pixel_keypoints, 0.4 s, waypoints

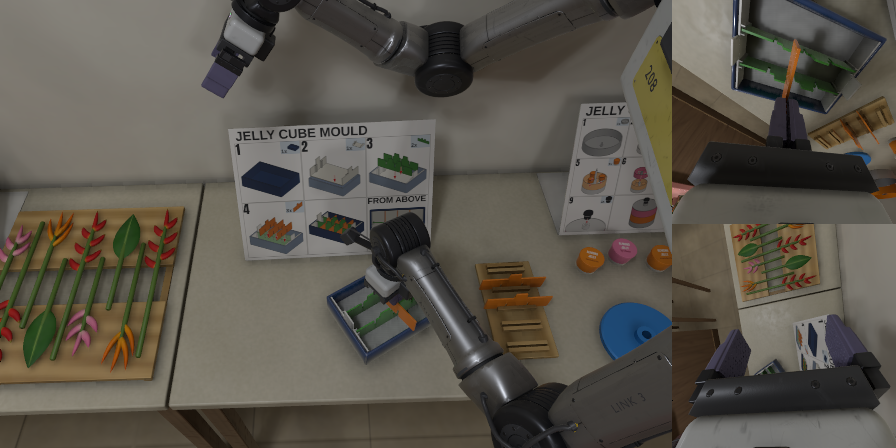R -186 -250 803, -59 59 55, -3 -70 71, 94. L 102 127 917, 2 58 81, 77 -52 36, 2. Base. Camera 960, -2 -59 -81

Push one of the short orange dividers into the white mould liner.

R421177500380295500389245500 L535550517536597514529603517 B500500500
